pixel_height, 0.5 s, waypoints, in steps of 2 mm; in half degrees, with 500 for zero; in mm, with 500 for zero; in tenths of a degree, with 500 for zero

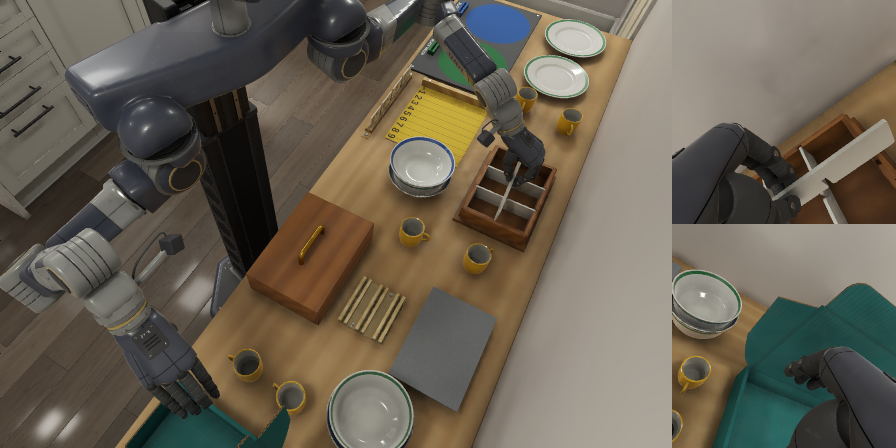R -226 748 217, 0 100 0, 70 0 -72, 96, tips 15 -12 123, 21 106 124, 4 106 125, -13 107 122, -28 104 102. L 421 908 709, -1 100 0, -86 -1 50, 0, tips 15 -39 124, 24 -54 125, 7 -53 125, -10 -42 56, -22 -41 52. Base. Camera 1877, 0 84 54, 100 0 0

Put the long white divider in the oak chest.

R187367564 L516175478501500500500t501487495i499505498m499508496r501500500l501501501 B500500500
